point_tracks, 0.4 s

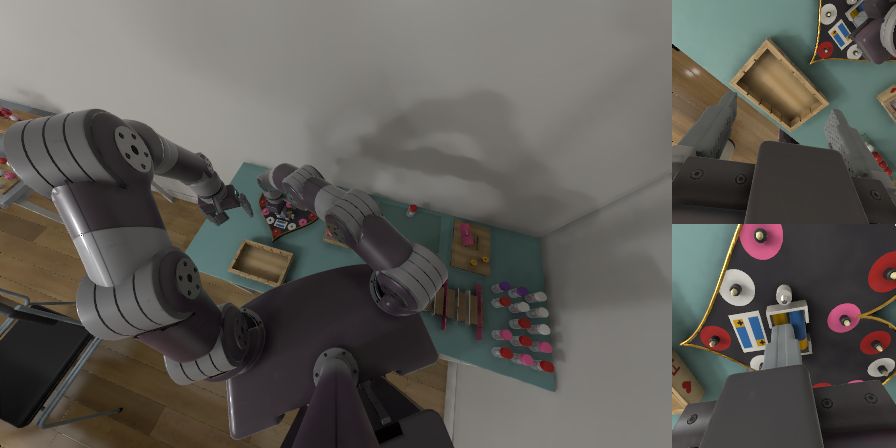R -227 -46 964, 0 46 89, 29 -85 44, 0. L -325 -24 712, 0 45 89, 95 -26 14, 94. Base. Head -17 63. Camera 883, 0 -45 -89
0: (275.5, 196.6, 0.858)
1: (281.3, 214.3, 0.960)
2: (283.1, 210.5, 0.969)
10: (214.7, 193.8, 0.605)
11: (250.8, 210.7, 0.719)
12: (214.3, 220.0, 0.704)
base: (0.000, 0.000, 0.000)
head: (-0.302, 1.101)

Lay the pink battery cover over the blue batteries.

0: (282.5, 188.6, 0.802)
1: (286.6, 210.6, 0.900)
2: (291.8, 201.6, 0.919)
10: (214.4, 193.8, 0.604)
11: (250.6, 210.7, 0.719)
12: (214.1, 220.1, 0.703)
